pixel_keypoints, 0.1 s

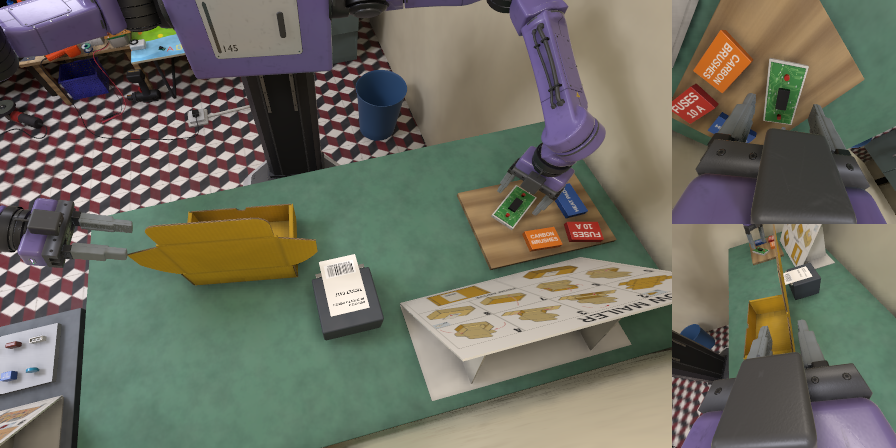R -355 26 612, 91 13 39, 7 88 -46, 39. L 415 -61 830, 2 46 89, -74 -59 32, 77. Camera 779, -2 -46 -89

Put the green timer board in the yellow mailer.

R198509500 L703422540660449534697485535
